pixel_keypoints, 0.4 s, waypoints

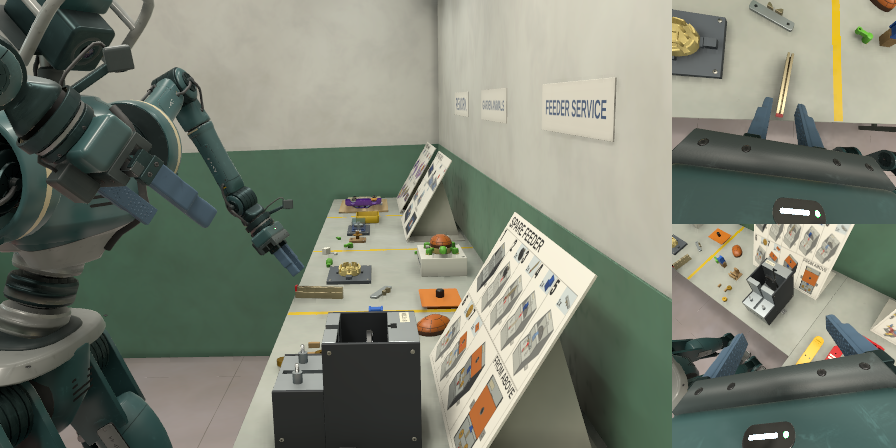R -168 -12 667, 60 56 57, 68 3 -74, 110. L -96 107 1590, 64 77 0, -21 18 -96, 32. Base. Camera 1263, -4 -98 -18

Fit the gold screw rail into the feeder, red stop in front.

R237369500 L431508499460569499465562499 B500500500
